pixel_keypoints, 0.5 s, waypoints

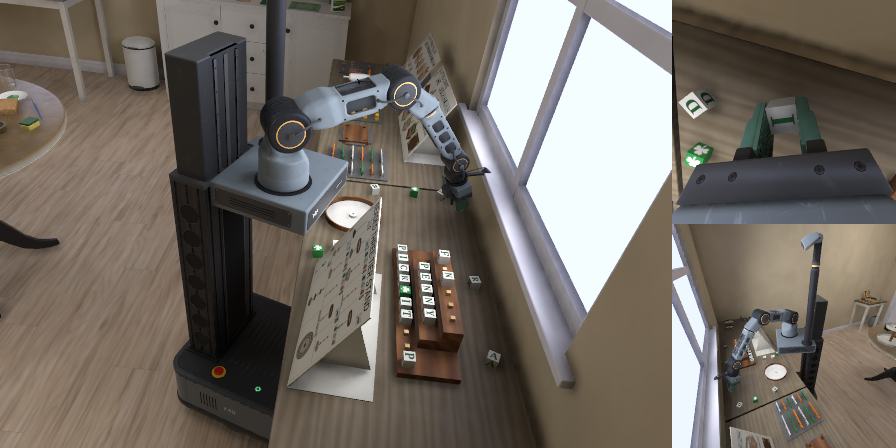R 408 -70 1650, 22 69 69, 37 59 -72, 28. Base. Camera 959, 10 -80 -60

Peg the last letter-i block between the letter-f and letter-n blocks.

R617424442621469432621478434
